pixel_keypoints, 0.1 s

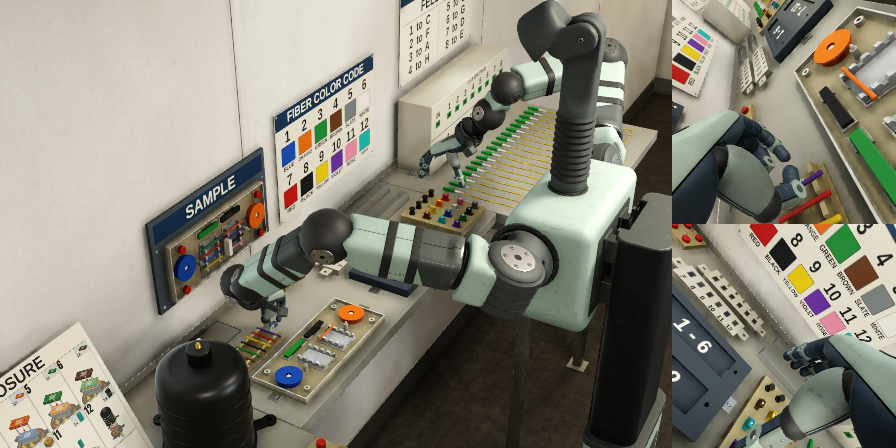R 239 -103 2118, 2 86 52, -85 -26 46, 81, tips 13 -10 103, 18 89 104, 3 90 105, -11 90 102. L -122 204 1906, 7 83 55, -35 54 -76, 0, tips 14 -30 90, 15 -49 92, 5 -37 62, -8 -34 56. Base. Camera 1194, -2 -85 -52

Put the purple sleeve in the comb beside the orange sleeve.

R606359500 L428581503432654504434649501t500500500i500500500m500500500r500500500 B500500500
